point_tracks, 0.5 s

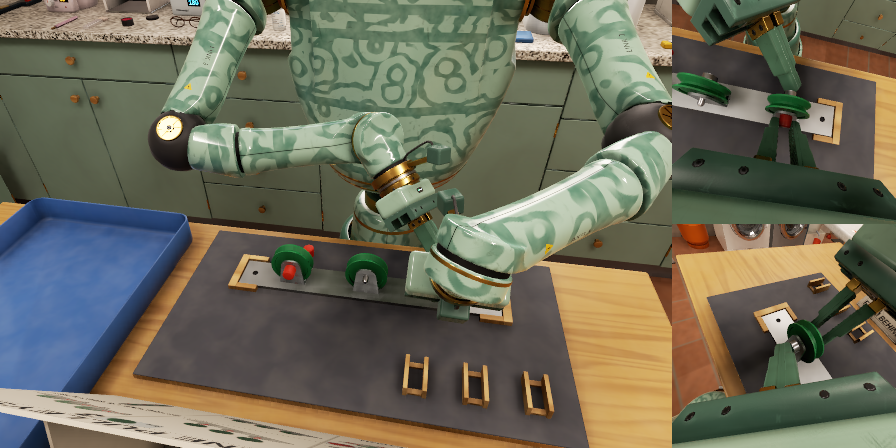R 156 54 685, 49 87 -9, -51 21 -83, 0. L 147 95 633, 10 31 95, 98 13 -14, 16. Base. Camera 522, -2 -78 -62
0: (401.0, 189.0, 0.695)
1: (444.9, 258.5, 0.693)
2: (440.4, 262.3, 0.676)
10: (458.2, 275.8, 0.519)
11: (458.2, 295.9, 0.630)
12: (431.2, 291.8, 0.635)
base: (0.000, 0.000, 0.000)

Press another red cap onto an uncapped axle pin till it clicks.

0: (401.4, 186.9, 0.699)
1: (444.8, 256.2, 0.696)
2: (440.3, 259.9, 0.680)
10: (458.6, 277.7, 0.513)
11: (464.7, 298.5, 0.623)
12: (425.3, 292.5, 0.631)
